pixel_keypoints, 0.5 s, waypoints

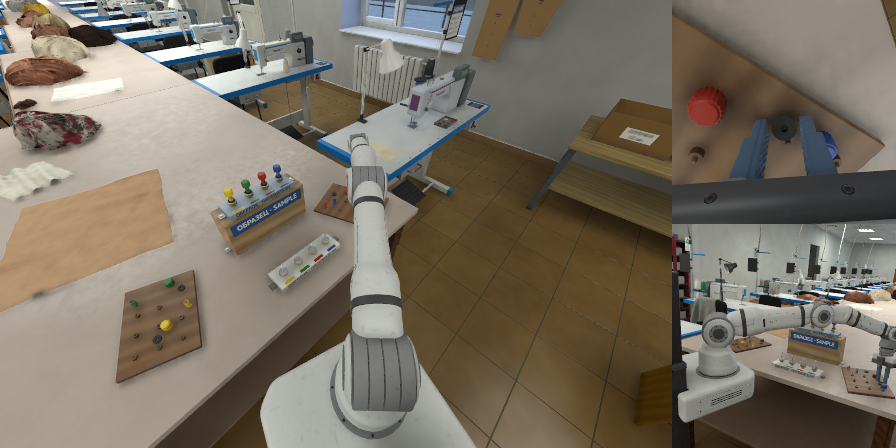R 114 -139 1092, 14 74 66, 96 -27 11, 27. Base. Camera 730, 0 -69 -73

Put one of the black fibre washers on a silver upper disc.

R523415501522453502528450500 B500500500
